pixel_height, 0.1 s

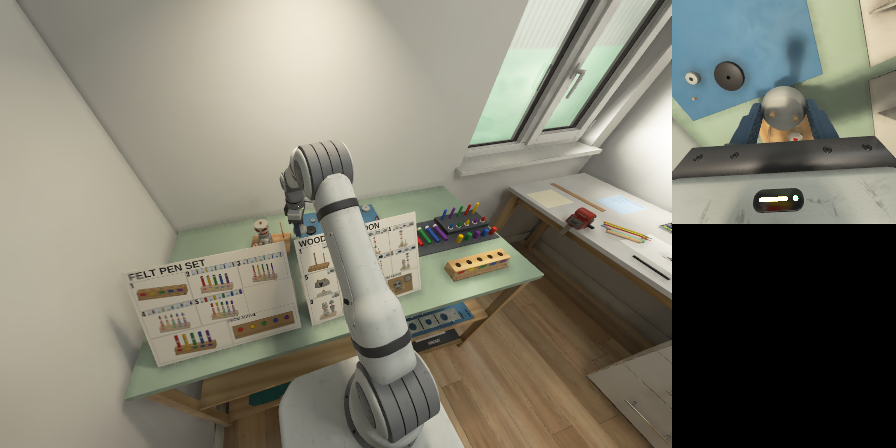R -148 635 660, 1 100 0, -5 0 -100, 54. Base. Camera 755, 0 68 73, 100 0 0

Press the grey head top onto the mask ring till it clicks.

R292224134500464501490
